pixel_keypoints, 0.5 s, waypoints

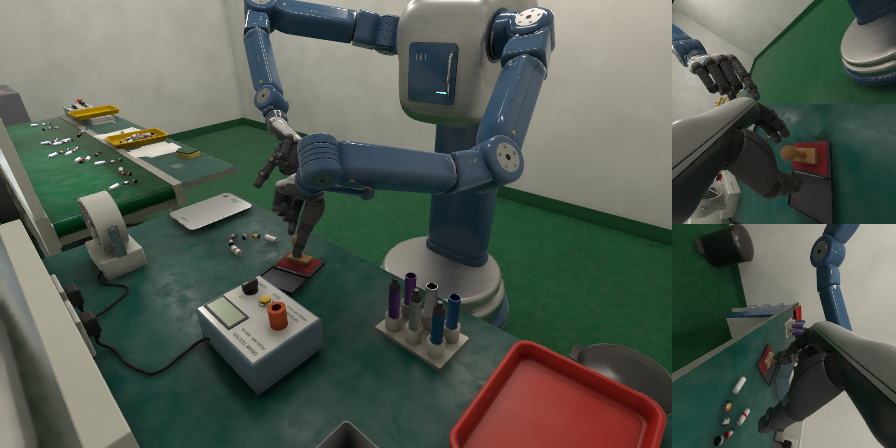R -154 -107 1076, -31 93 -20, 86 19 -47, 90, tips 21 -10 177, 22 142 178, 9 61 105, -14 57 94, -31 56 85. L -94 36 941, -29 85 44, 10 48 -87, 75, tips 21 -19 177, 34 -115 178, 9 -114 178, -14 -56 92, -30 -56 84. Camera 564, -5 -87 -48

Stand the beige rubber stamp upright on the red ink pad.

R458385500430437498459446502t500500500i500500500m500500500r500500500l500500500 L475453498462534494461502501t500500500i500500500m500500500r500499502l501500501
